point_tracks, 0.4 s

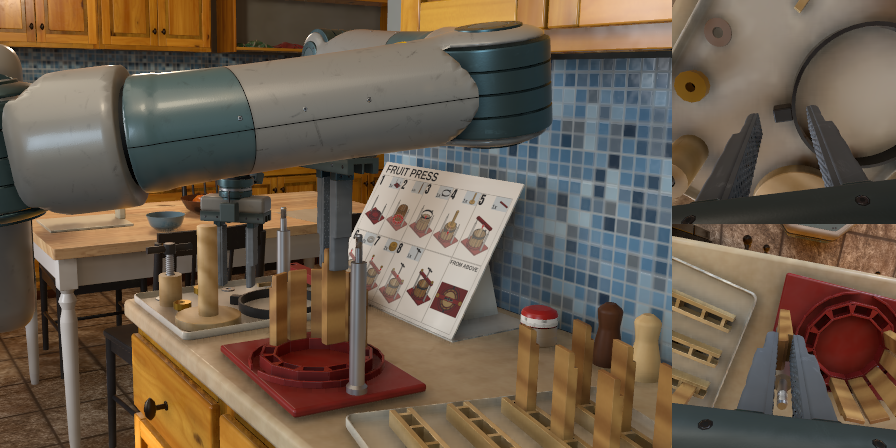R -3 46 1040, -1 99 17, -54 -15 83, 13. L -194 109 1555, -1 98 18, 97 5 -23, 46. Base. Camera 443, 1 -98 -18
0: (333.9, 167.1, 1.020)
1: (339.8, 260.7, 1.027)
2: (326.2, 256.0, 1.054)
10: (235.0, 218.5, 1.533)
11: (251.8, 279.9, 1.547)
12: (220.0, 277.6, 1.563)
base: (0.000, 0.000, 0.000)

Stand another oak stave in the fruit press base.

0: (279.0, 184.8, 1.133)
1: (285.5, 267.1, 1.152)
2: (272.4, 266.1, 1.158)
10: (234.9, 218.5, 1.533)
11: (251.7, 279.9, 1.547)
12: (219.9, 277.6, 1.563)
